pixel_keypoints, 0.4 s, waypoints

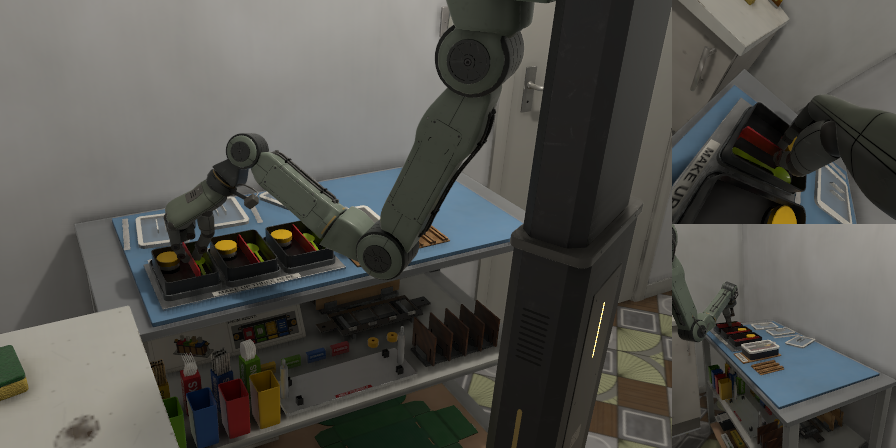R -308 64 1445, -9 81 57, -95 11 -30, 0, tips 19 45 148, 22 67 150, 8 54 76, -14 52 68. Base. Camera 1599, 1 -89 -45

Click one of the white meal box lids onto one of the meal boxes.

R353469497359538498350540498t500498500i500503500m500498509r500497508
